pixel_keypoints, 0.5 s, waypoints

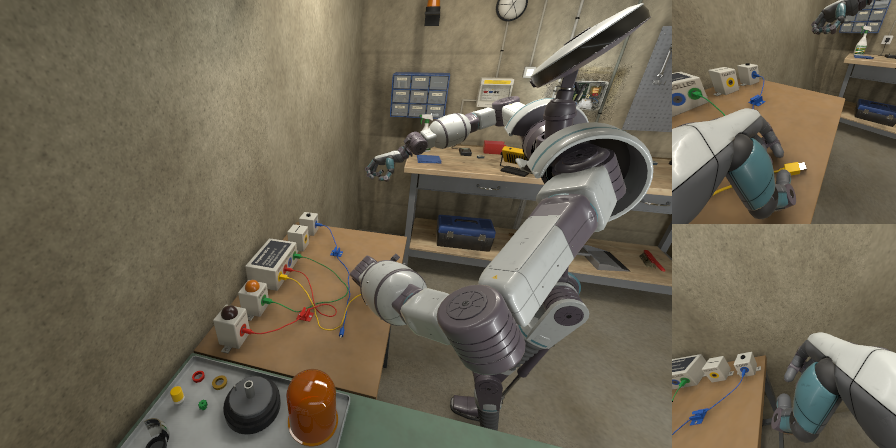R 187 -204 1575, -36 93 -9, -81 -27 52, 12, tips 24 36 133, 26 81 135, 9 54 93. L 157 220 1228, 47 61 64, 49 42 -76, 11, tips 24 -36 133, 26 -81 135, 9 -54 93. Base. Camera 803, -1 -87 -49

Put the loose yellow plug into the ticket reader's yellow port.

R547399500542435498535433502t500500500i500500500m500500500 L531567511547598507540588513t500500500m500500500
